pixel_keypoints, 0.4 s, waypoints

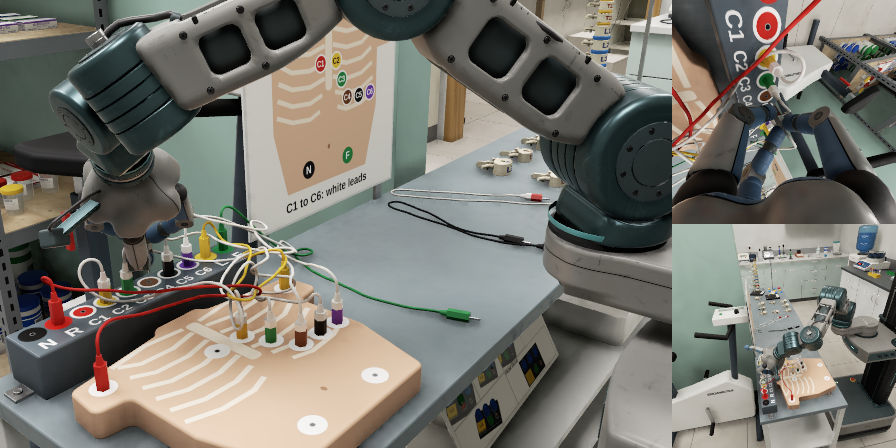R -228 12 848, -11 45 88, -10 -89 44, 126, tips 0 -26 162, 10 0 154, 0 119 142, -10 0 155. Base. Camera 459, 0 -92 -39

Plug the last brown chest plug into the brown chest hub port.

R295456509308610509310452506t500502500i490500494r510500494
